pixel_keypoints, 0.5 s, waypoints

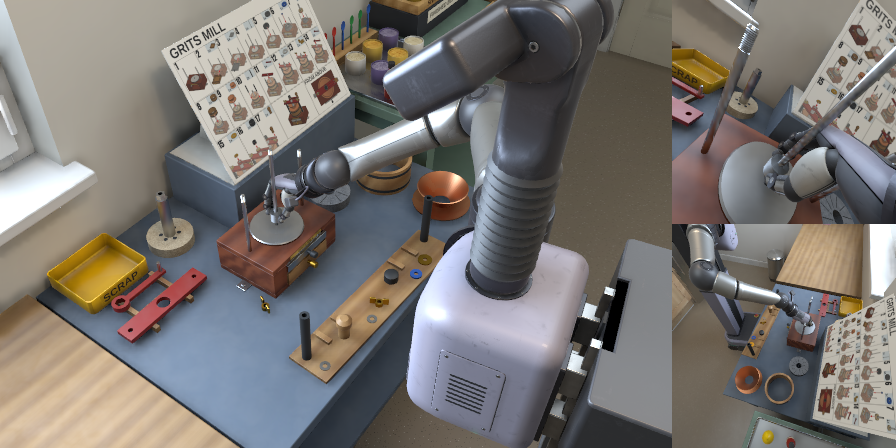R -122 -22 1361, -27 75 60, -63 -61 48, 18, tips 11 23 104, 20 53 105, 5 54 105, -9 37 46. Base. Camera 1795, -1 -73 -69

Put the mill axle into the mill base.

R453417506443494508436484502t504519494i498489496m500493497r500500500 B500500500
